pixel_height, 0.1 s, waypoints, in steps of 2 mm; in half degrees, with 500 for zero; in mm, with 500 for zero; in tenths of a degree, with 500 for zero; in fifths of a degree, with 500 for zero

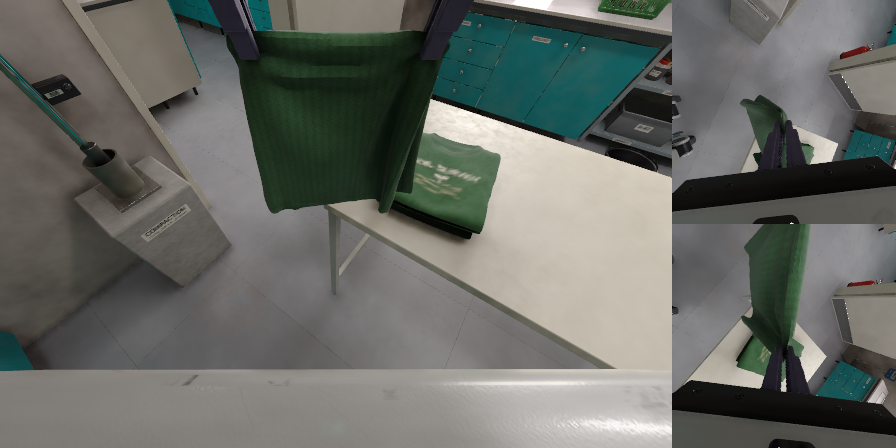R 119 115 353, 0 88 47, 0 -47 88, 7. L -109 115 354, 0 88 47, 0 -47 88, 7. Base. Head 0 55. Camera 1344, 0 82 57, 100 0 0

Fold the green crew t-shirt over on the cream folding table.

R432040615500500500499 L245040615500500500499 B531498402 E500497
